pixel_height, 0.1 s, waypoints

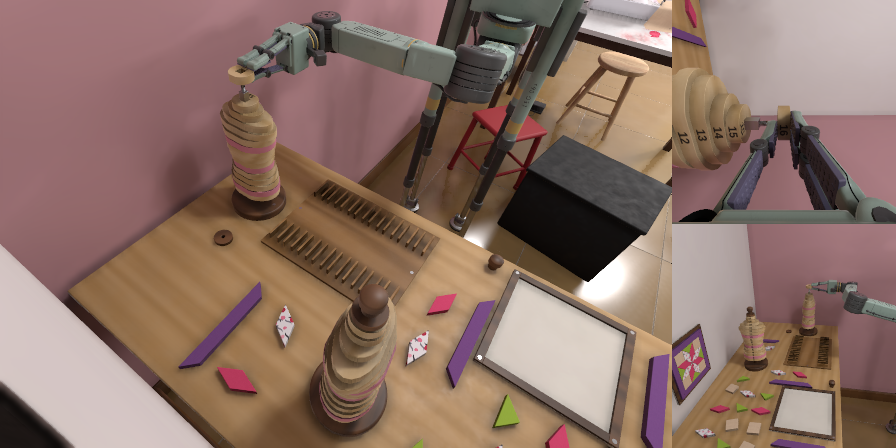R -144 356 697, -58 0 -81, 0 -100 1, 15. Base. Camera 695, 4 76 65, 100 -6 0

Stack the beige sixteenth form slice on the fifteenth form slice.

R252075325500501499493 B500500500
